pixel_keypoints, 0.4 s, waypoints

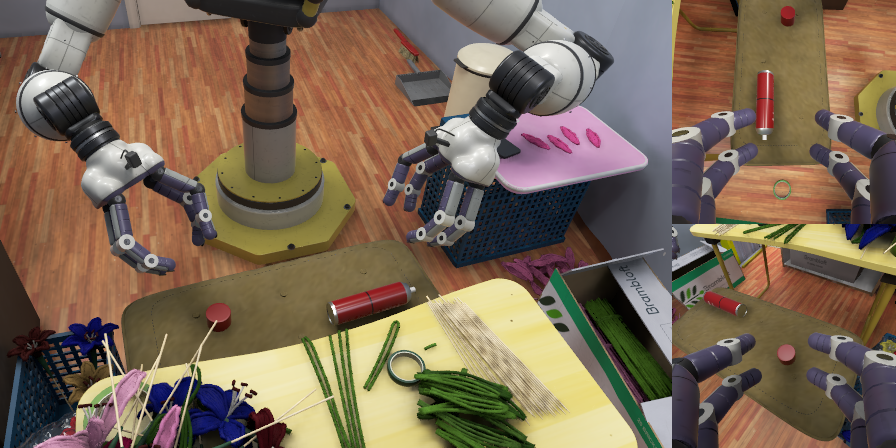R -304 49 1072, 58 80 18, -62 57 -53, 77, tips 29 -54 234, 29 48 233, -29 48 233, -29 -49 233. L 162 -13 1138, -50 72 48, -35 -68 65, 87, tips 29 58 234, 29 -54 234, -29 -54 234, -29 54 234. Camera 1292, 7 -73 -68

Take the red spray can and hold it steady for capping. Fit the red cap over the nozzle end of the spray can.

R318482505377529508335581500t500495501i500511501m500511501r500490501 L585447500549495502568540499t500498500i500498500m500498500r500502500
